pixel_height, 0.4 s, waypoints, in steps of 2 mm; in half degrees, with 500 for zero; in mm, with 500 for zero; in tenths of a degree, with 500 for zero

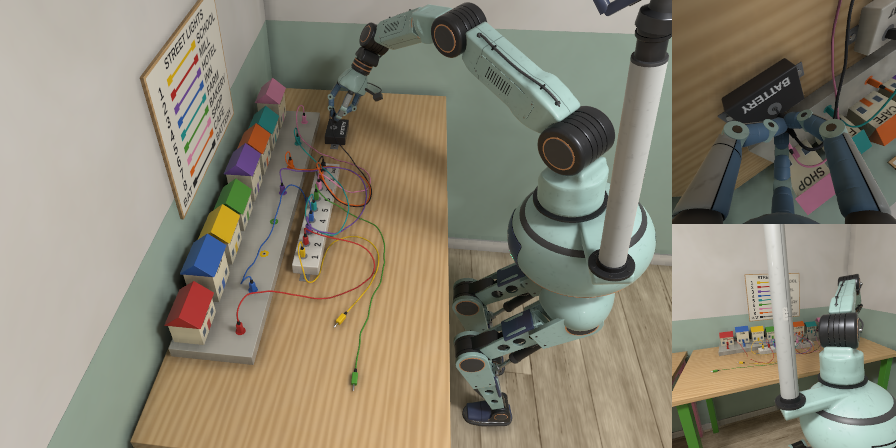R -18 958 1481, -47 84 -27, -75 -54 -39, 1, tips 0 -4 142, 11 3 145, -10 2 145. Base. Camera 1790, -1 69 72, 100 2 0

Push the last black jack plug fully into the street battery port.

R334116413500500500521t500507496i463490469m537490469 B500500500
